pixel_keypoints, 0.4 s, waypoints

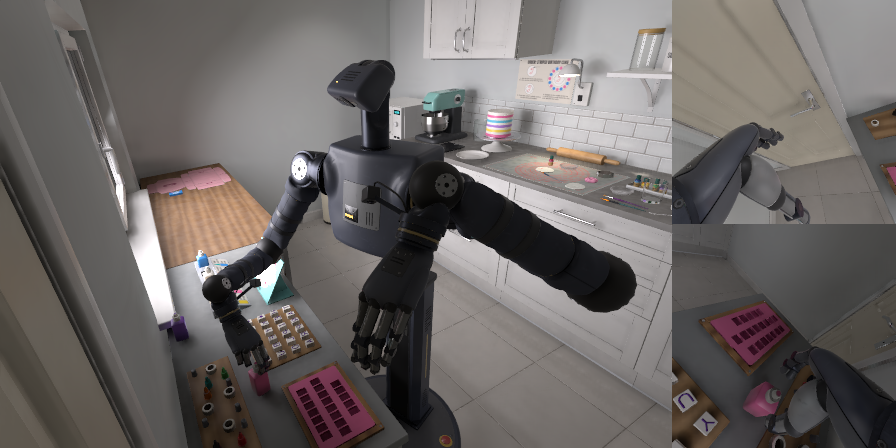R -216 367 1006, 7 90 44, 67 28 -69, 61, tips 15 8 125, 23 85 126, 7 83 126, -10 40 66, -21 39 59. L 71 158 548, 7 90 44, 67 -37 64, 96, tips 15 12 123, 21 -106 124, 4 -106 125, -13 -107 122, -28 -104 102. Base. Camera 860, -7 -90 -44

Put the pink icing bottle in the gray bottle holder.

R414670520415710514428731522t500504500i500494500m500490500r500500500l501500500 L546556500 B500500500
